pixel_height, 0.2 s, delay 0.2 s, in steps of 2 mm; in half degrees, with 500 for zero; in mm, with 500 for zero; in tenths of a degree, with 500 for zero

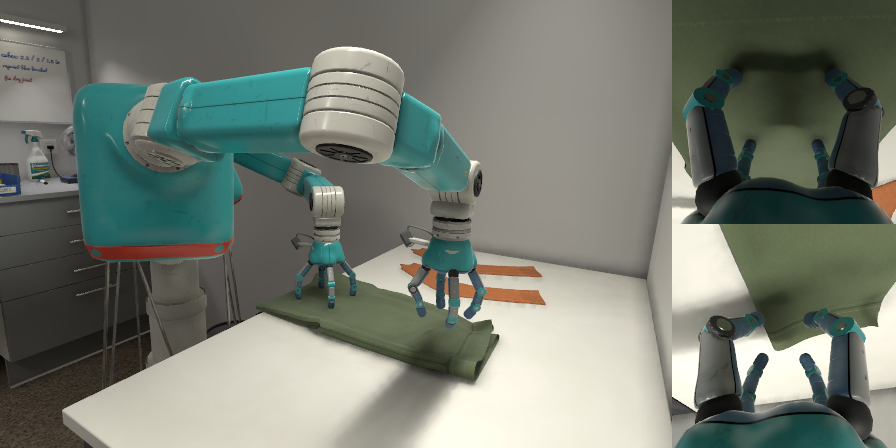R 186 283 647, 0 100 0, 100 0 -5, 60, tips 0 -37 123, 36 0 124, 0 37 123, -37 0 124. L -17 361 913, 0 100 -1, -20 1 98, 110, tips 0 61 124, 62 0 123, 0 -62 123, -62 0 123. Base. Camera 1177, 0 21 98, 100 -2 0

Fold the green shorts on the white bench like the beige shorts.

R444310447500500500501t500500500i500500500m500500500r500500500 L326280422500500500479t500489501i481500501m500518502r518500502 B500500500
